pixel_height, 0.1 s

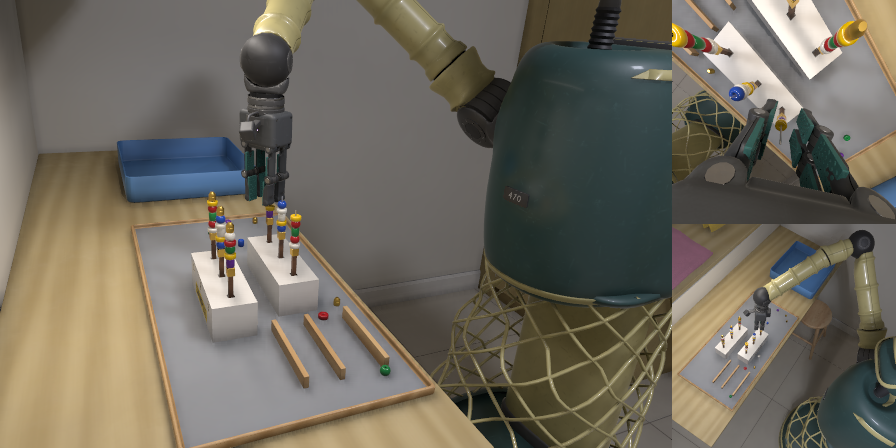R -110 326 935, 0 100 0, -83 0 56, 29. Camera 499, 2 38 93, 100 -6 0

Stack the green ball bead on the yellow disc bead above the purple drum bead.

R267169216500499500505
